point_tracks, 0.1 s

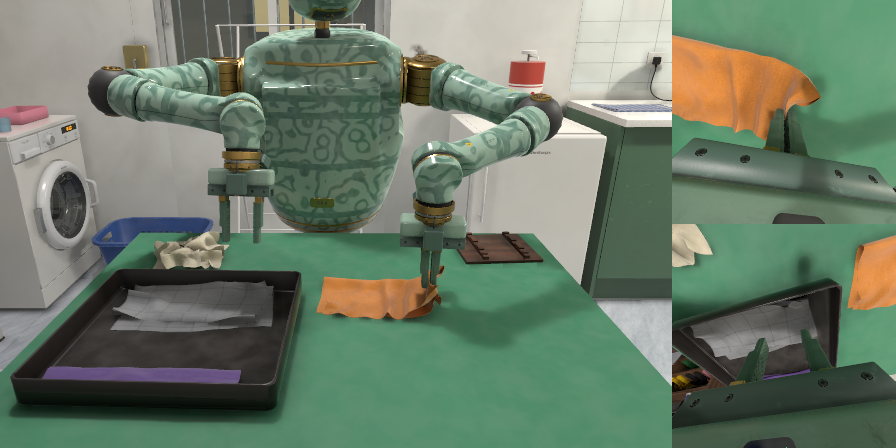R -172 21 940, -3 99 13, 100 4 -7, 46. L 168 102 938, 0 93 36, 99 4 -12, 4. Base. Camera 479, -1 -93 -36
0: (240.8, 168.2, 0.925)
1: (222.7, 233.9, 0.942)
2: (258.5, 235.3, 0.938)
10: (432.1, 217.3, 0.895)
11: (434.5, 279.8, 0.936)
12: (421.3, 279.1, 0.939)
base: (0.000, 0.000, 0.000)

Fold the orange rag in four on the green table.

0: (236.6, 167.9, 0.925)
1: (218.5, 233.5, 0.943)
2: (254.2, 235.0, 0.938)
10: (427.7, 209.8, 0.891)
11: (430.9, 272.8, 0.932)
12: (418.8, 272.4, 0.935)
